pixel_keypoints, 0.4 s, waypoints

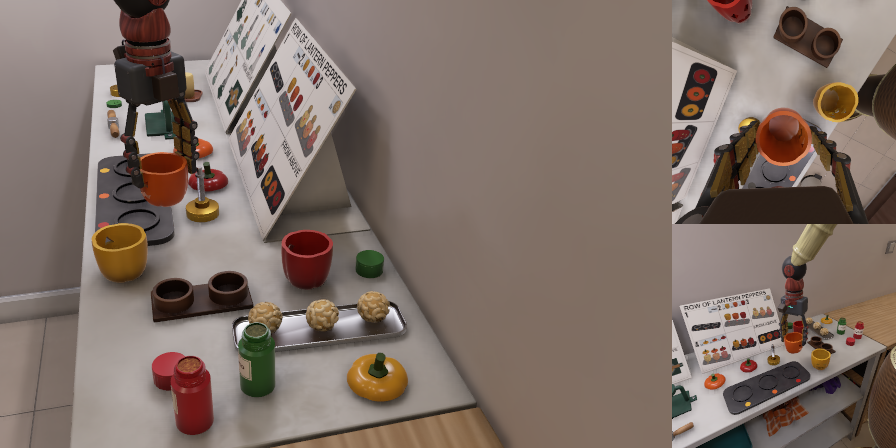R -278 -90 1082, -3 85 52, -70 35 -62, 76. Camera 630, 4 -85 -52

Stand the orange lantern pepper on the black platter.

R289290558324384546271400565
